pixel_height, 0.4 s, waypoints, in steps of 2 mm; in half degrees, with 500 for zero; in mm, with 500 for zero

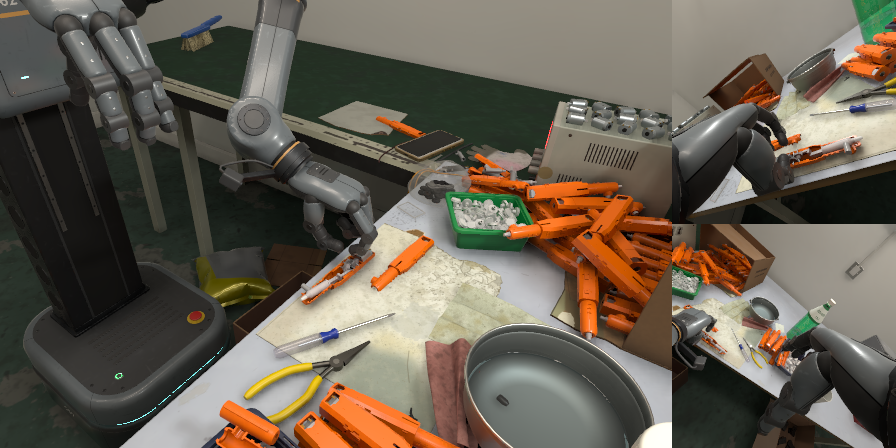R -200 155 403, 0 100 0, 82 0 -58, 96, tips 17 -13 122, 29 106 124, 6 107 125, -18 107 121. L 27 408 512, 26 95 -17, -89 30 34, 3, tips 17 -32 107, 25 -60 109, 6 -44 75, -13 -41 67. Camera 1192, 1 57 82, 100 -2 0

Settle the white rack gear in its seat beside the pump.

R113106518 L348254390500500500499t500499500i500500499m500500500r500500501
